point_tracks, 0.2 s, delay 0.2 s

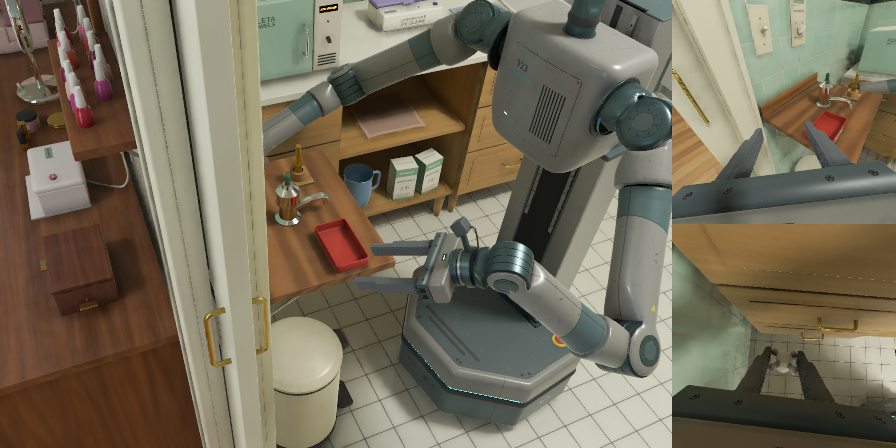R -282 -95 1974, -16 44 89, 94 -20 27, 46. L 65 78 1176, -86 2 51, 37 -67 64, 76. Camera 1858, 5 -71 -70
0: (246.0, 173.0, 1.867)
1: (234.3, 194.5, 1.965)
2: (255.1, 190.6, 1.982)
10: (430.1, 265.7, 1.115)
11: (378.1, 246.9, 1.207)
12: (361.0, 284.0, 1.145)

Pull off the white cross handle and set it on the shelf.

0: (245.3, 161.7, 1.836)
1: (235.0, 183.8, 1.935)
2: (253.0, 180.5, 1.950)
10: (433.8, 249.1, 1.085)
11: (380.2, 231.2, 1.177)
12: (362.7, 268.4, 1.115)
